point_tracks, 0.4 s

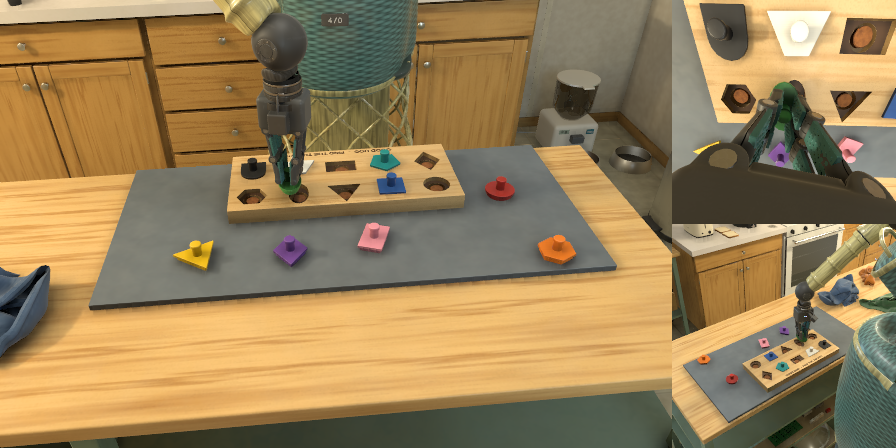R -84 -98 1053, 1 80 60, 98 10 -16, 14. Base. Camera 645, -2 -80 -60
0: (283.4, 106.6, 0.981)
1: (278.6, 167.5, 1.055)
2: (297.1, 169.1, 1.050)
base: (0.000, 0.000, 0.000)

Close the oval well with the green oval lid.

0: (292.4, 110.7, 0.990)
1: (288.8, 171.0, 1.064)
2: (304.7, 172.1, 1.059)
